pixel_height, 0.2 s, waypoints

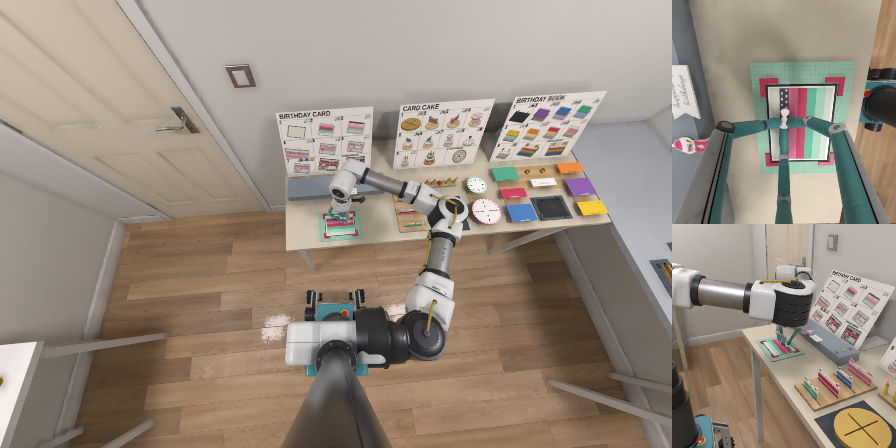R 20 964 402, 0 100 0, -44 0 -90, 9, tips 0 -11 199, 9 6 199, -9 5 200. Base. Camera 984, 0 93 36, 100 0 0

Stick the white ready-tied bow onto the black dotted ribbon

R340217021500491500491t500503499i496497498m505497498 B500500500
